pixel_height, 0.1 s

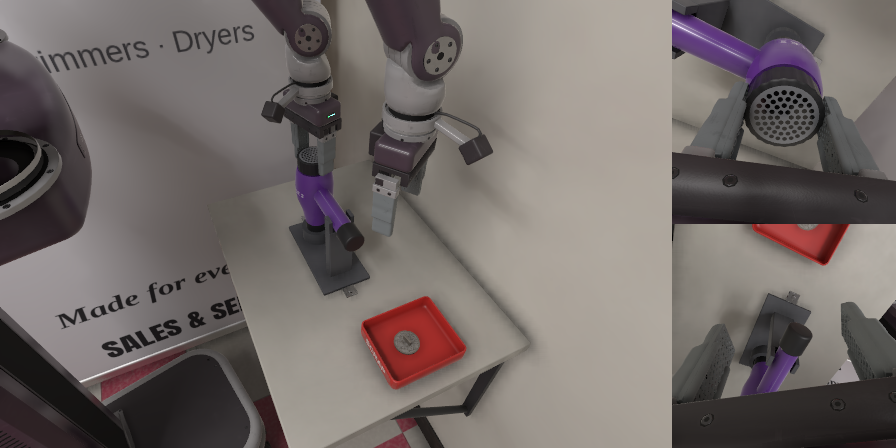R 89 380 423, 0 100 -1, -51 -1 -86, 90. L -41 423 596, -1 100 0, -67 -1 74, 58. Base. Camera 631, 0 70 71, 100 0 0

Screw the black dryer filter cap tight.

R397203251 L312158208499558500490 B500500500
